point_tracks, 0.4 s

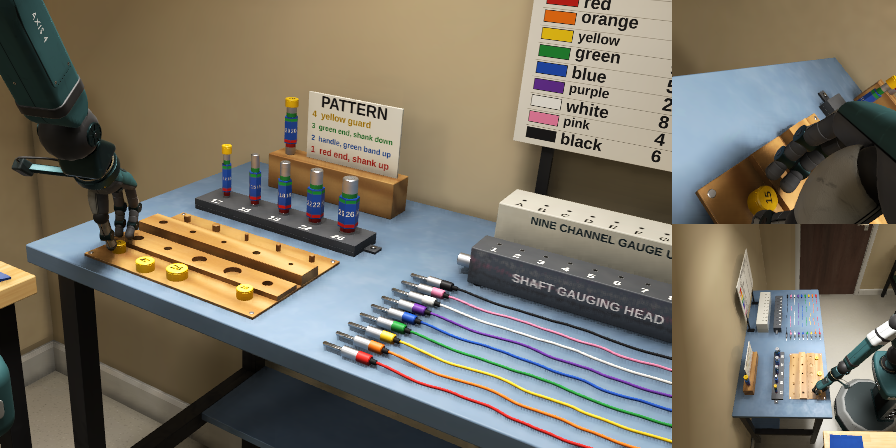R -339 18 1163, -3 90 43, 24 -41 88, 25, tips 14 27 124, 24 67 125, 6 67 125. Base. Camera 505, 5 -92 -38
0: (108.8, 162.1, 1.111)
1: (109.1, 240.9, 1.143)
2: (123.6, 228.5, 1.183)
3: (0.014, 0.027, 0.124)
4: (0.024, 0.067, 0.125)
5: (0.006, 0.067, 0.125)
base: (0.000, 0.000, 0.000)

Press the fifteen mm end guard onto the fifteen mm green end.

0: (106.8, 167.6, 1.107)
1: (107.1, 246.6, 1.138)
2: (121.8, 233.9, 1.178)
3: (0.015, 0.027, 0.124)
